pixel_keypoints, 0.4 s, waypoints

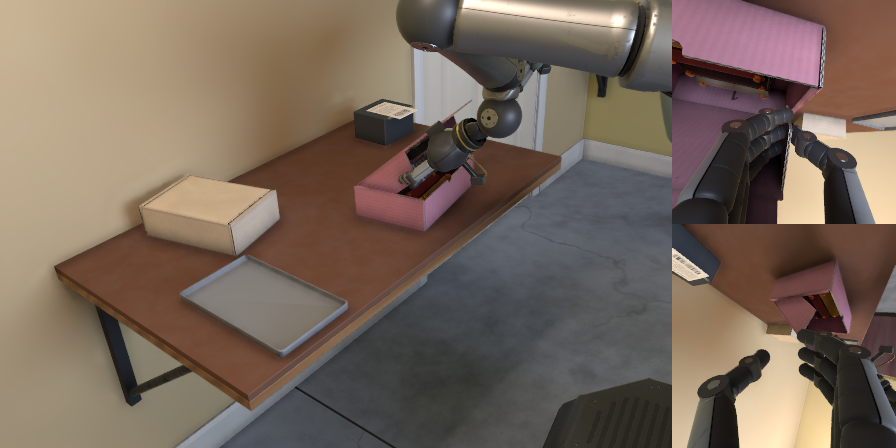R 331 -312 1461, -77 60 22, 38 70 -61, 32, tips 0 -26 145, 23 23 146, 0 24 146, -23 24 146. L 142 -97 1330, -61 39 69, -44 55 -71, 0, tips 0 11 144, 23 1 142, 0 -4 145, -23 -6 146. Base. Camera 695, -8 -87 -49

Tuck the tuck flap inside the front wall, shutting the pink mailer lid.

R692214488638256475656283480t500500500i500500500m500500500r500501500 L614384500568431500572423500t500480490i500507496m500516491r500511496 B500500500
